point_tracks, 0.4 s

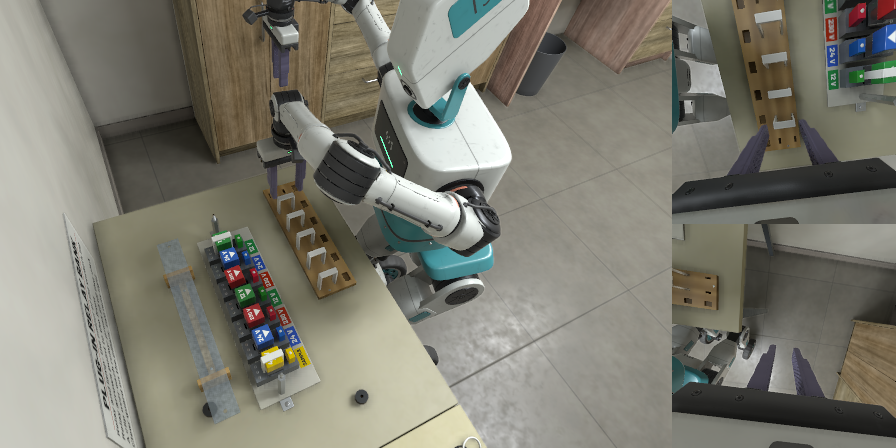R -155 -409 1244, -10 60 79, -45 -74 50, 31. L -126 -89 1128, -10 60 79, -88 31 -35, 58. Base. Camera 952, 10 -60 -80
0: (279.3, 36.6, 1.149)
1: (282.9, 81.8, 1.232)
2: (276.0, 71.4, 1.257)
10: (285.9, 153.5, 1.033)
11: (271.1, 192.3, 1.114)
12: (299.4, 183.5, 1.141)
base: (0.000, 0.000, 0.000)

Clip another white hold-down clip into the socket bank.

0: (279.3, 36.6, 1.149)
1: (282.9, 81.9, 1.231)
2: (276.0, 71.5, 1.257)
10: (285.8, 156.4, 1.038)
11: (271.1, 194.7, 1.120)
12: (299.2, 185.9, 1.147)
